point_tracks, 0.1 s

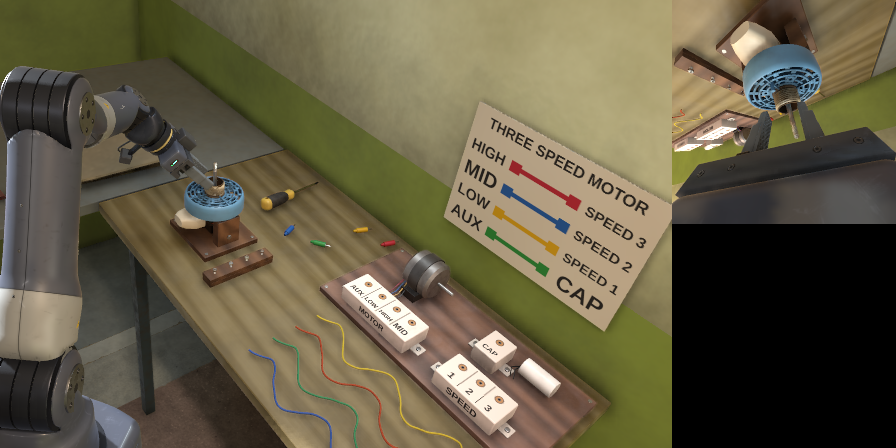R -277 -100 1251, 48 49 73, -38 -63 68, 40. Base. Camera 869, 14 -79 -60
0: (163.1, 141.8, 1.164)
1: (206.1, 183.9, 1.230)
2: (199.4, 167.3, 1.271)
base: (0.000, 0.000, 0.000)

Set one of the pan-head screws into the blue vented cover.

0: (166.5, 143.3, 1.144)
1: (203.7, 186.2, 1.220)
2: (201.4, 175.1, 1.244)
